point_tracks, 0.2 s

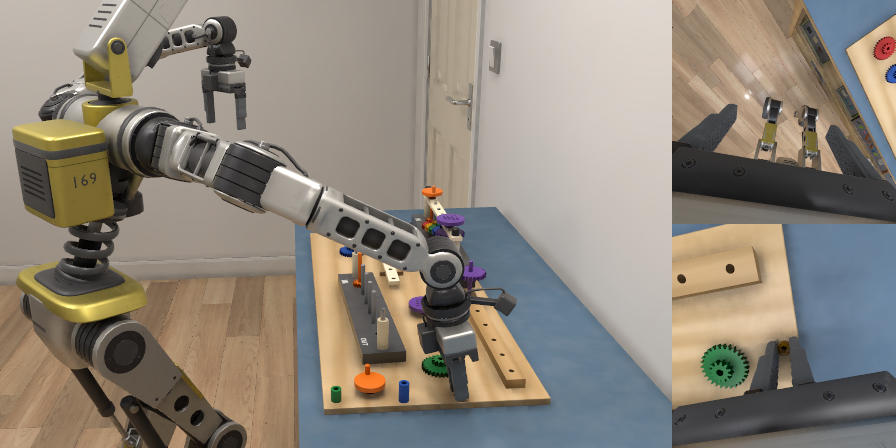R 185 245 1064, 19 92 34, 12 33 -94, 15. L -262 -245 1684, 1 94 33, 70 22 -67, 110. Base. Camera 610, -1 -94 -33
0: (447.2, 316.3, 1.023)
1: (454.7, 380.0, 1.080)
2: (461.1, 392.5, 1.047)
10: (221.3, 68.9, 1.644)
11: (241.5, 123.7, 1.640)
12: (208.7, 116.7, 1.728)
base: (0.000, 0.000, 0.000)

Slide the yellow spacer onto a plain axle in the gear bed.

0: (445.1, 304.2, 1.024)
1: (454.0, 371.0, 1.074)
2: (457.7, 378.1, 1.055)
